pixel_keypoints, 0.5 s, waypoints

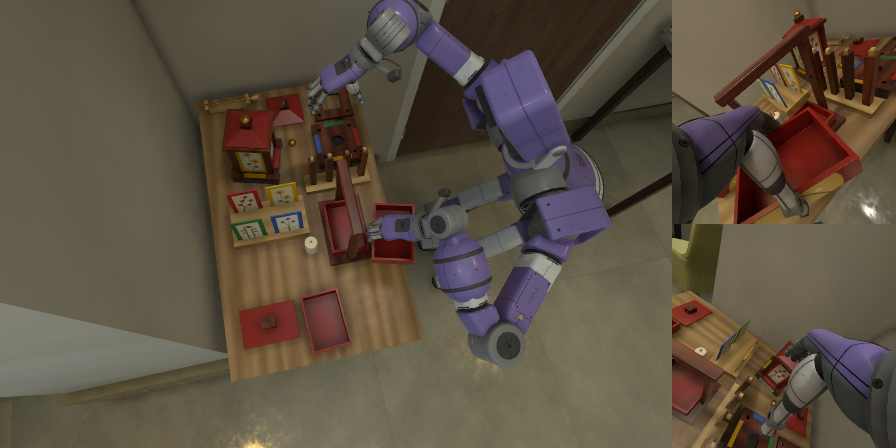R 2 -290 1012, -3 34 94, -98 19 -10, 96, tips 15 -12 123, 21 106 124, 4 106 125, -13 107 122. L 154 22 1126, 3 27 96, 99 10 -6, 96, tips 15 15 120, 21 -107 122, 4 -104 126, -12 -104 122. Base. Camera 1997, 3 -34 -94

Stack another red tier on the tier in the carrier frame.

R502271500523315500477327500 L548462579558481579522486561t496485503i500508502m501517501r500507502
